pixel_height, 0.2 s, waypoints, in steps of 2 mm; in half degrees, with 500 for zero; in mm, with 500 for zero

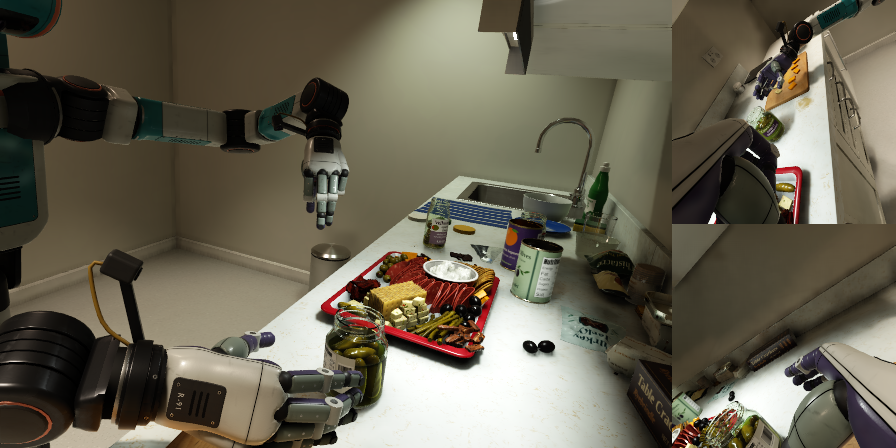R -7 247 354, 55 26 79, 82 0 -57, 93, tips 15 -8 122, 21 102 120, 4 103 123, -13 104 120, -28 100 99. L -25 194 711, 1 100 -4, -10 4 99, 72, tips 15 10 122, 19 -31 73, 4 -122 118, -11 -94 118, -17 -29 64. Camera 1258, 3 28 96, 100 -9 0

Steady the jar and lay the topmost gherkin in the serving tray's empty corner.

R302359509500500500499t500500500i500499500m500500500r500499500l500500500 L311213532500500500501t500500500i500500500m500500500
